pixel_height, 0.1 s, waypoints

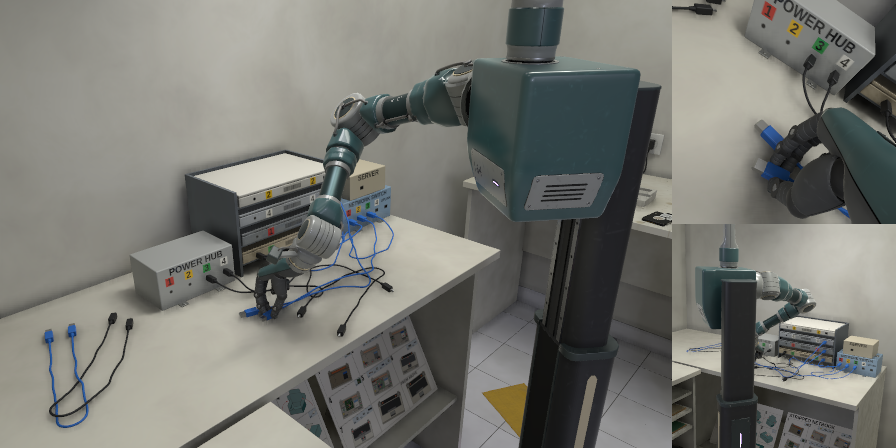R -150 624 1018, -12 98 -14, -75 0 66, 9, tips 15 35 124, 24 59 125, 7 59 124, -9 40 61, -21 40 55. Base. Camera 639, 0 38 92, 100 1 0

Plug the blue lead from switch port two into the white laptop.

R270310015500500500491t502521491i498488496m498490496r500500497l500500499 B500500500
